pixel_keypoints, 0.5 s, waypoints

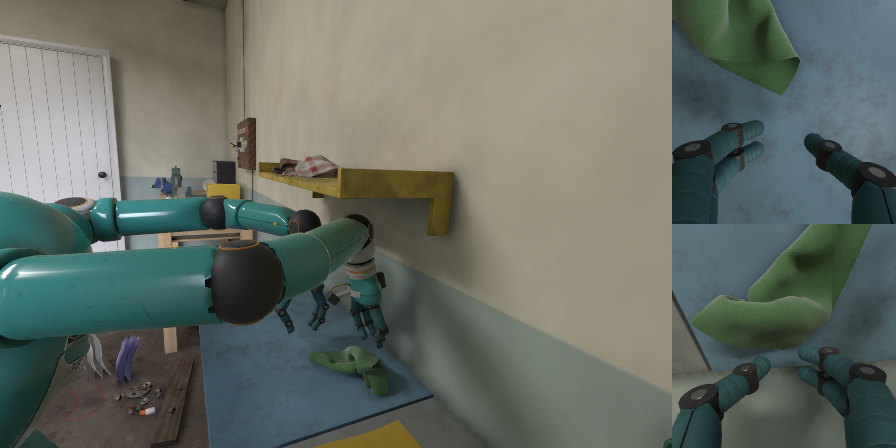R 79 237 693, 18 95 27, -39 -18 90, 26, tips 0 -22 146, 12 21 147, -12 21 147. L -79 234 760, -4 98 18, -87 5 -48, 38, tips 0 28 145, 12 -27 147, -12 -27 147. Base. Camera 427, 4 -98 -18

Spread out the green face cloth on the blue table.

R538595531545680519535665518t500500500i500500500m500499499 L467574501453652499477644503t500500500i500500500m500500500 B500500500
